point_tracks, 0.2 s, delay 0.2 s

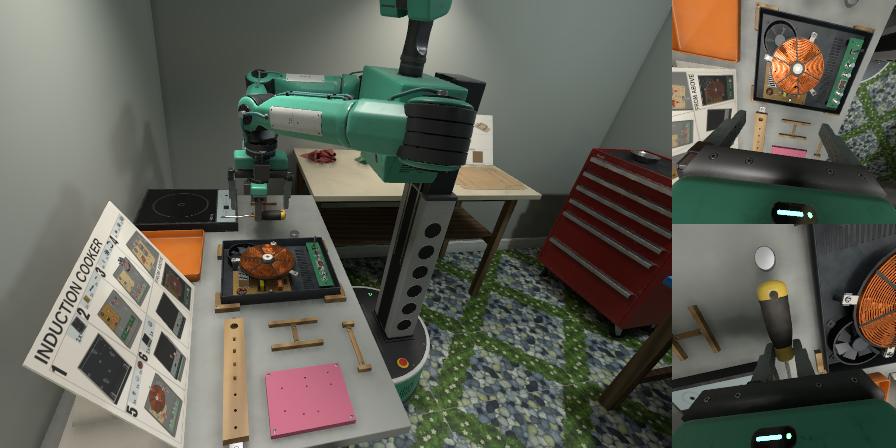R -250 -29 1131, -12 87 48, 19 50 -84, 26. L -177 -49 818, -12 86 50, 96 -3 27, 108. Base. Camera 661, 12 -86 -50
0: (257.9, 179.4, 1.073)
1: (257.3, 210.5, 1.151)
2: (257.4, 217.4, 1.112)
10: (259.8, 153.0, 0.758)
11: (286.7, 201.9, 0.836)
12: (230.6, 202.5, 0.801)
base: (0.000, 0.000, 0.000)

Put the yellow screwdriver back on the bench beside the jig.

0: (258.1, 191.2, 1.096)
1: (257.3, 222.4, 1.164)
2: (257.6, 225.6, 1.148)
10: (259.5, 153.1, 0.757)
11: (286.5, 201.9, 0.835)
12: (230.3, 202.6, 0.800)
